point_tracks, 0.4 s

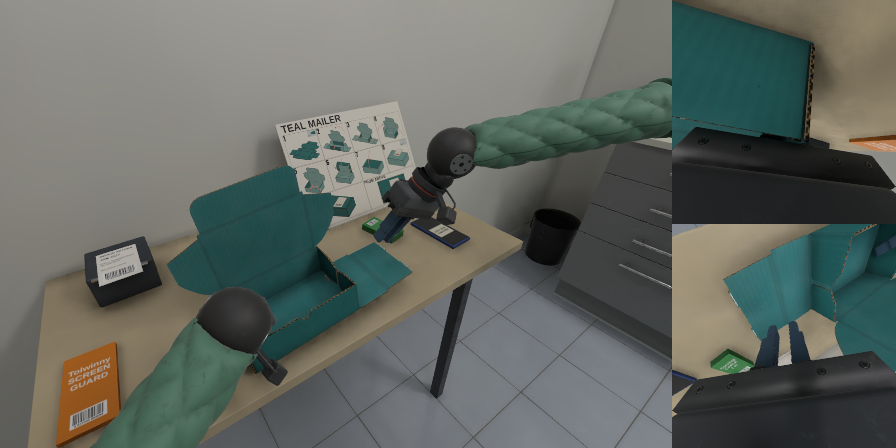R 99 24 682, -50 70 50, -75 -7 -66, 16. L -175 193 591, -25 35 90, -83 41 -39, 9. Base. Camera 504, -2 -84 -54
0: (420.0, 190.6, 0.622)
1: (388.7, 234.8, 0.694)
2: (377.3, 234.1, 0.671)
10: (235.3, 327.1, 0.482)
11: (229.0, 335.7, 0.585)
12: (244.3, 326.9, 0.596)
base: (0.000, 0.000, 0.000)

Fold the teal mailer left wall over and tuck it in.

0: (444.3, 201.4, 0.707)
1: (404.7, 241.1, 0.744)
2: (397.8, 234.9, 0.718)
10: (235.1, 327.8, 0.482)
11: (231.4, 334.7, 0.587)
12: (241.9, 328.6, 0.595)
